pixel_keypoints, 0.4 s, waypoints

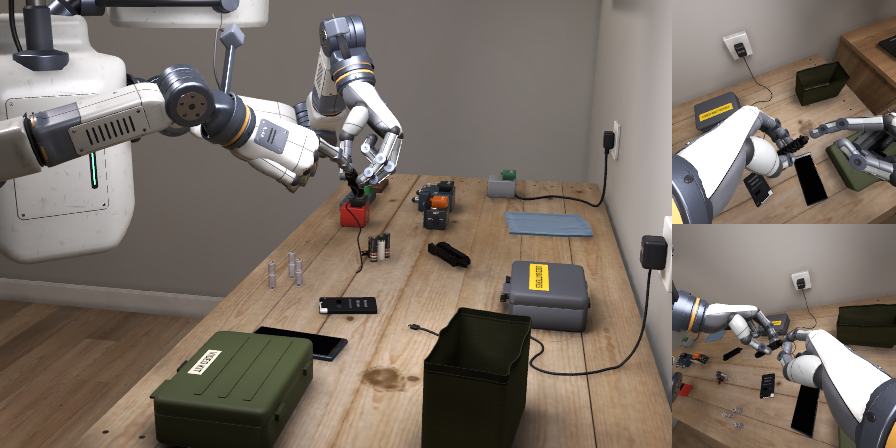R -49 -79 1118, 12 32 94, 95 22 -20, 0, tips 33 78 94, 29 110 121, 5 40 64, -10 38 59, -22 37 54. L 29 -70 1162, -38 92 -11, -91 -35 22, 11, tips 14 -32 124, 23 -57 125, 6 -58 125, -10 -42 56, -22 -42 51. Camera 504, 0 -96 -27

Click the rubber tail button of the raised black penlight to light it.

R449360507t500500501i500500500m500500500r500499501l501500501 L550313500512423499526429501t503474490i498512495m500510495r501501500l501501501
